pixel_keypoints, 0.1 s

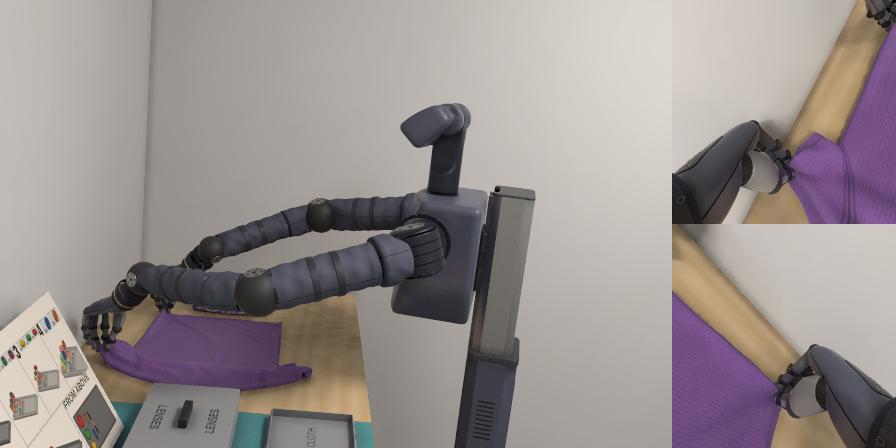R -470 228 2087, -20 89 40, -98 -19 -6, 0, tips 13 36 125, 21 49 125, 4 49 126, -12 47 122, -27 49 110. L -533 274 1763, -20 96 20, 81 28 -51, 0, tips 15 -36 125, 22 -50 126, 4 -52 126, -12 -48 122, -28 -49 109. Base. Camera 1536, 9 -97 -21

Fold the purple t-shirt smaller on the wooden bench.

R339562498334618499327616499t504523491i499487494m501493497r500500500l500500500 L286590493276663494272659492t502478492i498512495m501507497r500500500l500500500 B500500500
